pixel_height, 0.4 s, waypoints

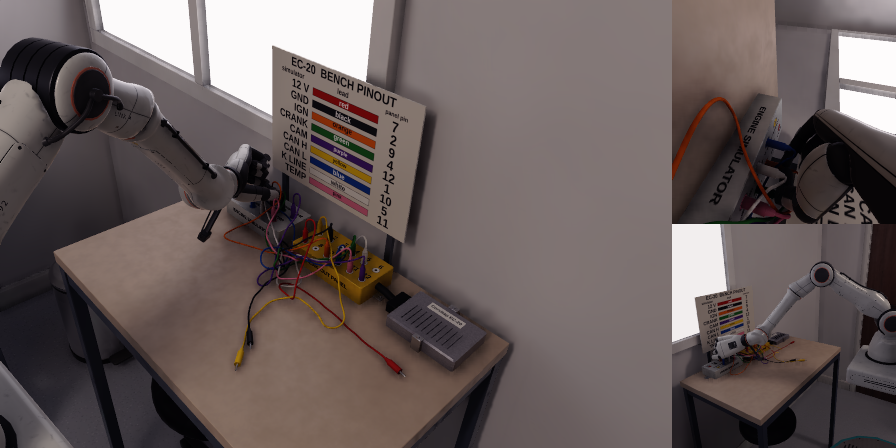R -100 702 1144, 74 49 46, -51 -3 86, 0, tips 20 56 154, 26 77 156, 9 63 89, -14 60 80, -31 60 72. Base. Camera 778, 4 57 82, 100 -6 0

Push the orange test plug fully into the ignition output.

R275191075496501500500t508525485i505476485m500501500r500501500l501499501 B500500500
